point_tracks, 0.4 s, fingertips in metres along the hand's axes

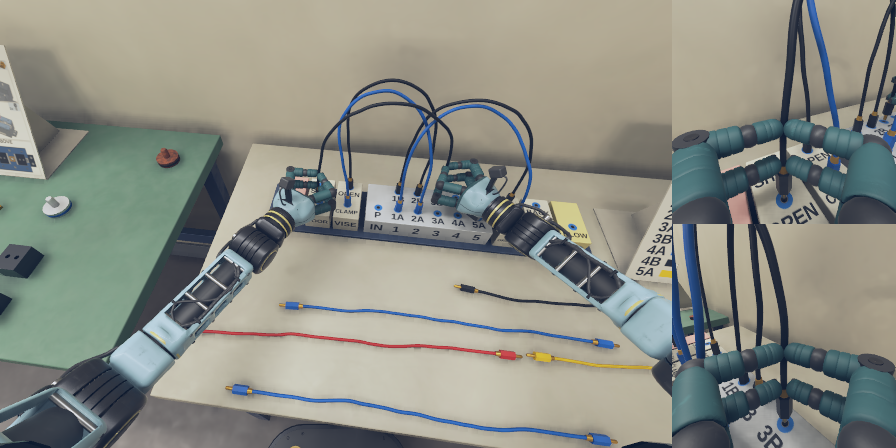R 225 -116 718, -61 -62 49, 79 -48 37, 0, tips 19 -8 109, 19 8 109, -19 10 110, -19 -10 109. L -29 -101 709, 54 -67 52, 84 45 -29, 0, tips 19 7 109, 19 -8 109, -19 -10 110, -19 9 109. Base. Head 0 54. Camera 643, 0 -58 -81
0: (484.8, 202.2, 0.660)
1: (435.7, 171.4, 0.714)
2: (441.9, 167.5, 0.722)
3 thumb: (0.019, -0.008, 0.109)
4 index: (0.019, 0.008, 0.109)
5 middle: (-0.019, 0.010, 0.110)
6 ring: (-0.019, -0.010, 0.109)
10: (287.0, 212.2, 0.647)
11: (325.2, 177.7, 0.706)
12: (317.4, 173.8, 0.711)
13 thumb: (0.019, 0.007, 0.109)
14 index: (0.019, -0.008, 0.109)
15 middle: (-0.019, -0.010, 0.110)
16 ring: (-0.019, 0.009, 0.109)
base: (0.000, 0.000, 0.000)
head: (0.001, 0.949)

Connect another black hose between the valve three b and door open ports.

0: (484.2, 203.8, 0.664)
1: (435.3, 173.2, 0.719)
2: (441.5, 169.3, 0.727)
3 thumb: (0.019, -0.004, 0.107)
4 index: (0.019, 0.003, 0.106)
5 middle: (-0.019, 0.004, 0.106)
6 ring: (-0.019, -0.004, 0.106)
10: (287.3, 214.3, 0.650)
11: (325.2, 179.8, 0.709)
12: (317.5, 175.9, 0.715)
13 thumb: (0.019, 0.004, 0.107)
14 index: (0.019, -0.003, 0.106)
15 middle: (-0.019, -0.004, 0.106)
16 ring: (-0.019, 0.004, 0.106)
